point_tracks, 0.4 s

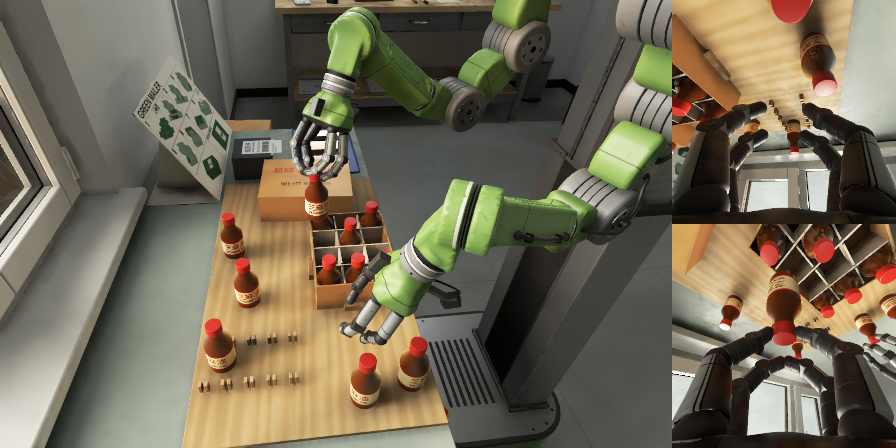R -47 -102 785, -32 90 29, 77 42 -48, 19, tips 19 -17 146, 18 18 146, -18 5 141, -18 -5 141. L 36 144 634, -48 61 64, -20 63 -75, 39, tips 18 28 146, 18 -27 147, -18 -27 147, -18 27 146. Base. Camera 1454, 1 -77 -64
0: (330.0, 108.9, 0.750)
1: (302.9, 166.6, 0.794)
2: (318.1, 174.0, 0.775)
3: (0.019, -0.017, 0.146)
4: (0.018, 0.018, 0.146)
5: (-0.018, 0.005, 0.141)
6: (-0.018, -0.005, 0.141)
10: (403.5, 275.4, 0.557)
11: (355.3, 331.4, 0.612)
12: (361.3, 301.2, 0.656)
13: (0.018, 0.028, 0.146)
14: (0.018, -0.027, 0.147)
15: (-0.018, -0.027, 0.147)
16: (-0.018, 0.027, 0.146)
base: (0.000, 0.000, 0.000)

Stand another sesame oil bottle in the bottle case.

0: (338.7, 133.3, 0.768)
1: (315.4, 190.3, 0.807)
2: (325.0, 195.0, 0.796)
3: (0.018, 0.010, 0.132)
4: (0.018, -0.020, 0.124)
5: (-0.018, -0.017, 0.128)
6: (-0.018, 0.018, 0.127)
10: (408.4, 306.6, 0.524)
11: (357.2, 363.0, 0.579)
12: (363.7, 329.3, 0.622)
14: (0.018, -0.027, 0.146)
15: (-0.018, -0.027, 0.146)
